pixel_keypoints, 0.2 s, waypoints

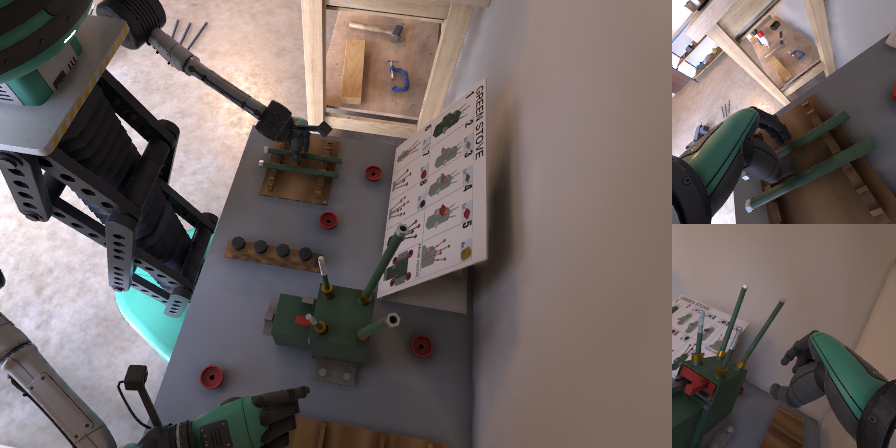R -65 243 611, 65 -2 76, 70 -37 -61, 20, tips 15 23 124, 15 71 125, 7 43 74, -10 40 66, -21 39 60. L -89 -178 1080, 2 58 81, -17 80 -57, 28, tips 15 -25 124, 23 -68 125, 7 -68 125, -10 -40 66, -21 -39 60. Base. Camera 883, 2 -49 -87

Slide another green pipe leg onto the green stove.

R382799500444754502464749498t500500500i500500500m500500500r500500500l500500500 L459338500462402502466386498t500497500i500502500m500503500r500500500l500500500 B500500500
